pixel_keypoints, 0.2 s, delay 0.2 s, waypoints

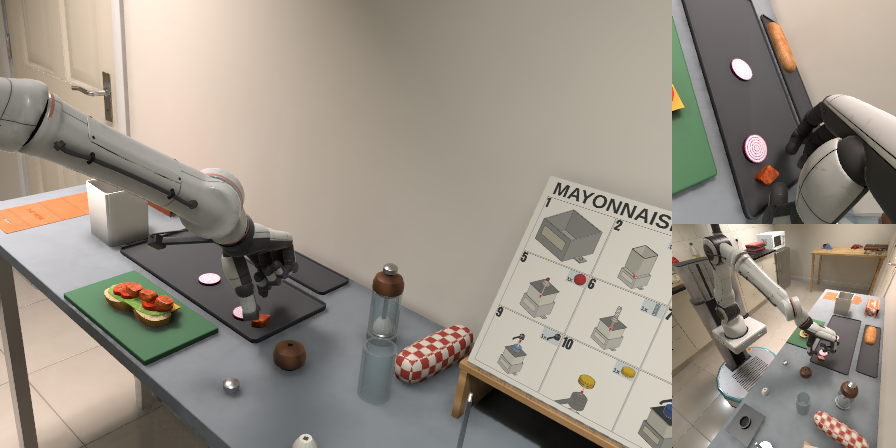R -135 150 1109, 20 90 38, 12 -41 91, 26, tips 23 33 155, 23 100 157, 9 62 106, -14 57 94, -30 56 85. Base. Camera 632, 8 -91 -40

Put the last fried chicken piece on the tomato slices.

R407547507423641508428623504t500500500i500500500m500500500r500500500l500500500 B500500500
